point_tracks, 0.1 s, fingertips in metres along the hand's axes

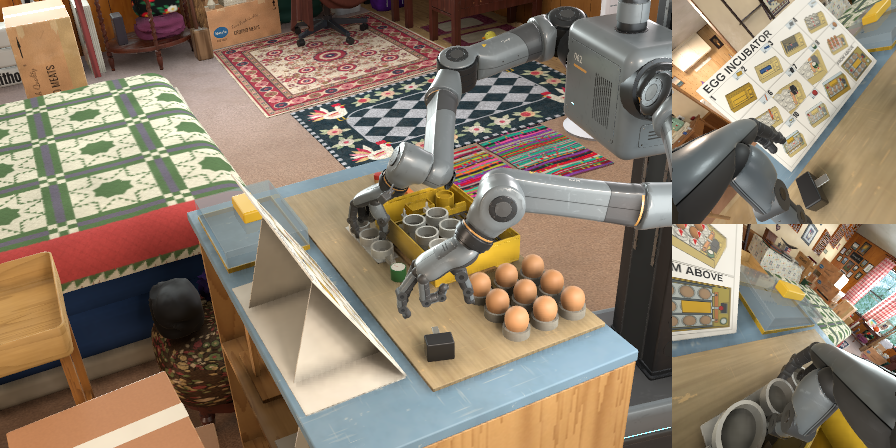R 76 21 1696, 9 86 50, -78 -25 57, 28, tips 16 14 124, 26 73 125, 6 44 66, -13 41 59. L 172 135 1305, 9 86 51, 99 -13 5, 96, tips 17 12 122, 29 -104 124, 6 -101 125, -13 -40 67. Base. Camera 1704, -9 -85 -51
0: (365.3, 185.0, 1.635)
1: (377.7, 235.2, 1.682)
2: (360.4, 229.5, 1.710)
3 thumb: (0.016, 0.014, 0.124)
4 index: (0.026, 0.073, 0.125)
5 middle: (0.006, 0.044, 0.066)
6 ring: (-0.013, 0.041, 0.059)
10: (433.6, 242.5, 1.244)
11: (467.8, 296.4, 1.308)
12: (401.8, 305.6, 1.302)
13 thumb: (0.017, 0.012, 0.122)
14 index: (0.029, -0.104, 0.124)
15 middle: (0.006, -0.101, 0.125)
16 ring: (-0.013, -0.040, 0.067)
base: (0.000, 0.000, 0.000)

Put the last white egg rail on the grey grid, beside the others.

0: (365.4, 185.0, 1.635)
1: (375.1, 234.2, 1.686)
2: (363.0, 230.3, 1.705)
3 thumb: (0.018, 0.027, 0.122)
4 index: (0.025, 0.060, 0.122)
5 middle: (0.006, 0.044, 0.065)
6 ring: (-0.013, 0.041, 0.058)
10: (433.7, 242.4, 1.244)
11: (467.9, 296.4, 1.308)
12: (401.8, 305.5, 1.302)
13 thumb: (0.017, 0.013, 0.122)
14 index: (0.029, -0.106, 0.124)
15 middle: (0.006, -0.107, 0.124)
16 ring: (-0.013, -0.040, 0.066)
